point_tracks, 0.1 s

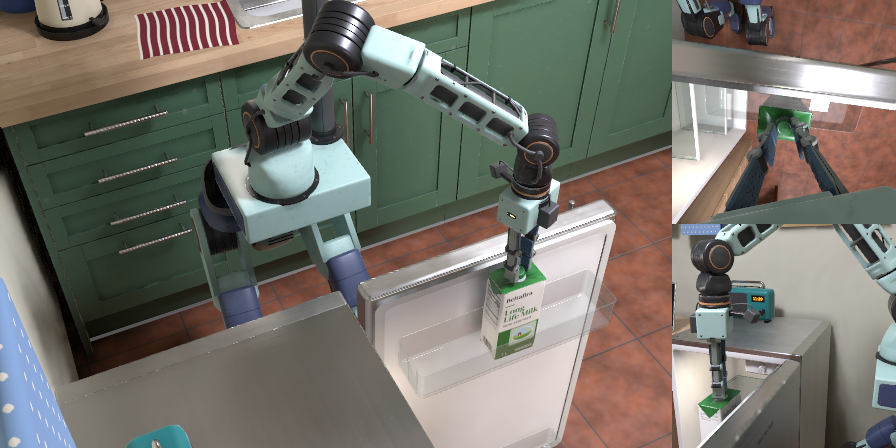R 330 74 1545, 4 74 67, 69 -50 52, 26. Camera 1987, -4 -73 -68
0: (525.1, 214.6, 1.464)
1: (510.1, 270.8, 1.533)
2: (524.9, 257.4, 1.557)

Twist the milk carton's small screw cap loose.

0: (524.2, 216.2, 1.466)
1: (515.4, 272.2, 1.535)
2: (518.5, 258.9, 1.559)
